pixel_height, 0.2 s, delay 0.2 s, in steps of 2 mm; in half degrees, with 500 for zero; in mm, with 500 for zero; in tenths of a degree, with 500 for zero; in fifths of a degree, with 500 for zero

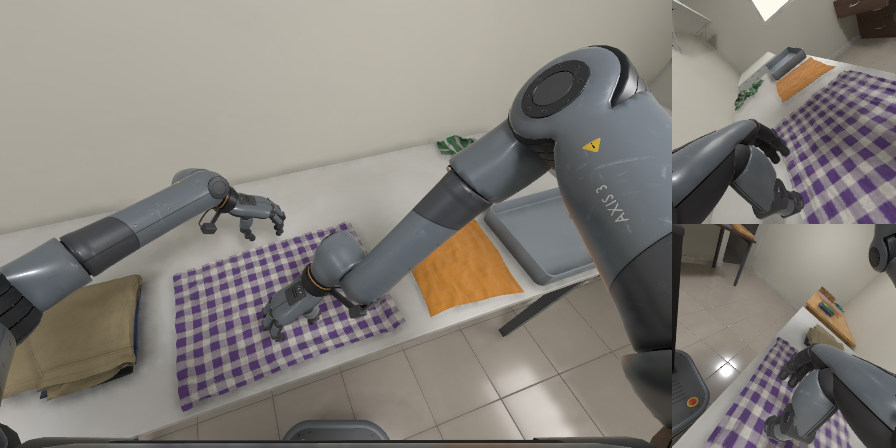R -85 620 215, -1 100 0, -93 -1 -36, 52, tips 17 13 124, 27 82 125, 6 81 125, -16 82 121. L -189 621 462, 1 100 0, -93 1 -36, 52, tips 17 -13 124, 27 -81 125, 6 -81 125, -16 -81 121. Base. Head 0 52. Camera 1556, 0 78 62, 100 0 0

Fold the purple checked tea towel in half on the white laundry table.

R297330449500500500499t500500500i500500500m500501500r500500500 L266240449t500500500i500500500m500500500r500500500 B500500500 E499500
